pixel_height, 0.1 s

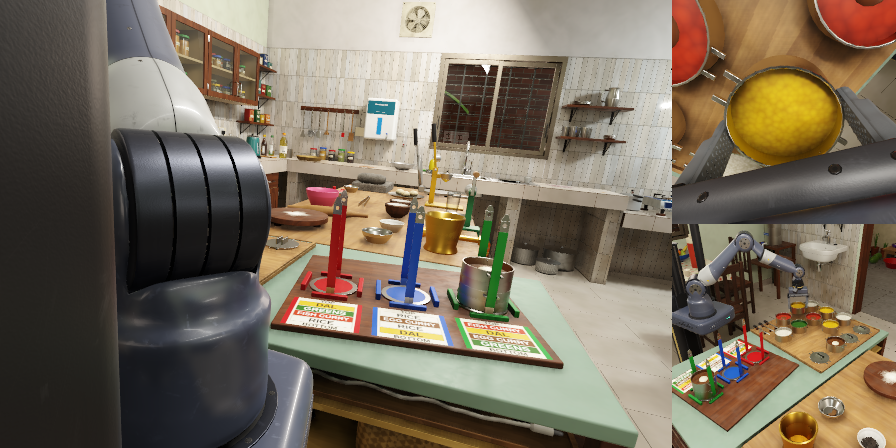R -466 238 752, 0 100 0, 55 0 -83, 95. Base. Camera 316, 2 22 98, 100 -9 0

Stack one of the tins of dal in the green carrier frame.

R098220116500500500489 B500500500
